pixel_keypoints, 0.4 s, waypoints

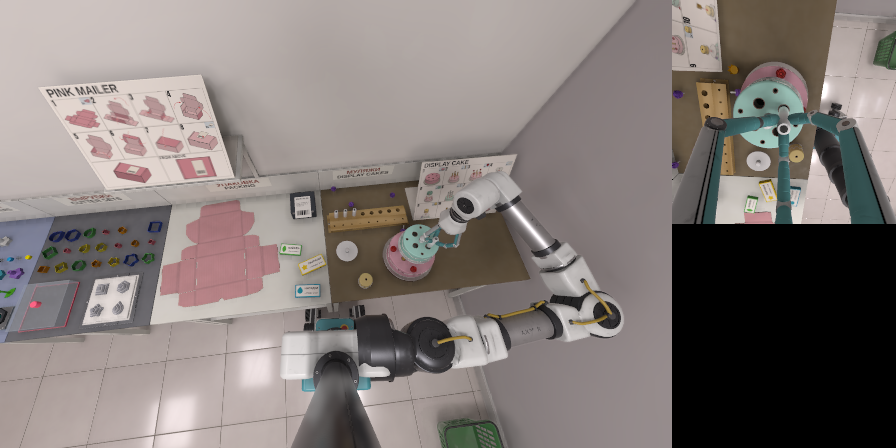R 353 58 883, 1 42 91, -34 86 -39, 12, tips 0 -13 198, 11 6 198, -10 5 198. Base. Camera 1112, -1 -42 -91

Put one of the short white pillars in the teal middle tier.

R605510547594520545592538538t500525489i467482482m533481482 B500500500
